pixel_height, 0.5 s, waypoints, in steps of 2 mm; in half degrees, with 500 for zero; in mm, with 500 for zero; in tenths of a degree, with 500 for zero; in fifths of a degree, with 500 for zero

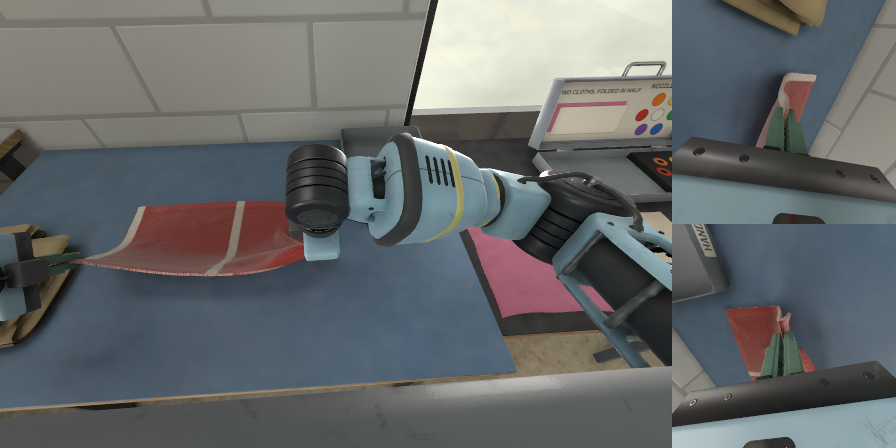R -26 406 280, -3 95 31, 8 32 -95, 4. L -454 401 234, -5 75 66, -8 -66 74, 3. Base. Head -4 52. Camera 1327, 0 79 62, 100 0 0

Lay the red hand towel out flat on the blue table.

R323282436480500498498 L073310435500500500498 B500500500 E500499
